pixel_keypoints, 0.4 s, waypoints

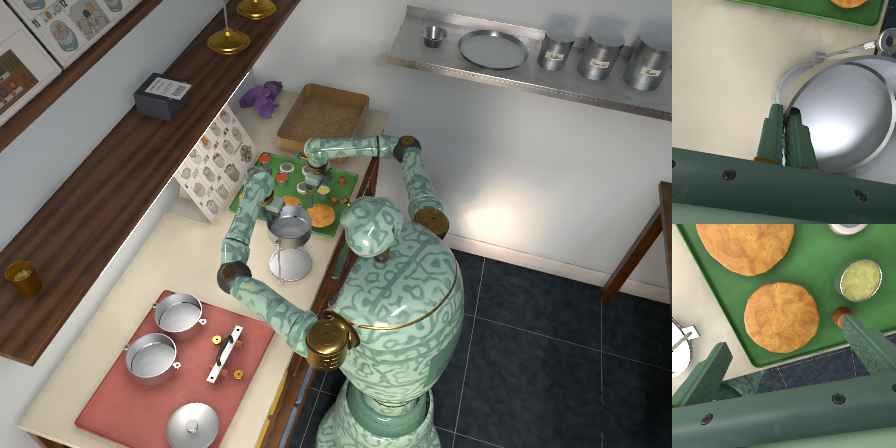R -67 -109 2003, -4 65 76, 39 -69 61, 110. L -211 -21 1792, 5 48 88, 93 29 -21, 5. Base. Camera 1556, 4 -66 -75

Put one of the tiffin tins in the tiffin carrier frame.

R481417500 L427463505436492505432491504 B500500500
